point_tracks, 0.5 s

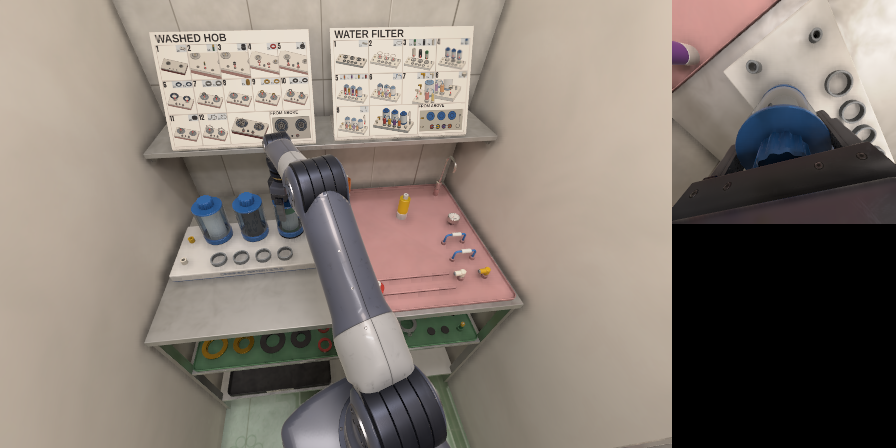R -161 -55 900, 0 71 70, -18 69 -70, 92. Base. Camera 738, 0 -71 -70
0: (281.7, 176.3, 0.816)
1: (291.5, 196.0, 0.939)
2: (281.2, 217.9, 0.861)
base: (0.000, 0.000, 0.000)

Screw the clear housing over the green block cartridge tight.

0: (282.0, 176.6, 0.817)
1: (300.6, 200.9, 0.922)
2: (272.7, 212.7, 0.880)
